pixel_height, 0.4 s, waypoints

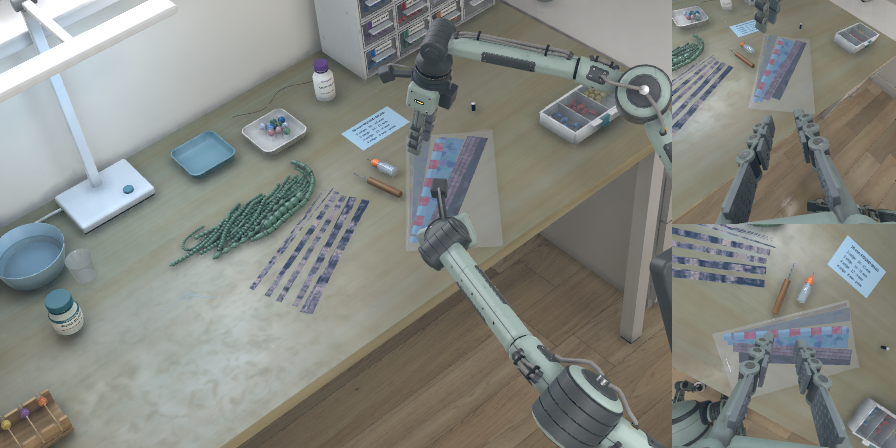R 0 1239 1449, -18 97 15, 49 -4 87, 28. L 36 1236 1202, 6 66 75, 96 -25 14, 28. Camera 1390, -9 70 71, 99 13 0

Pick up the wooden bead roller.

R389149105503512509500 L429217126523466448500
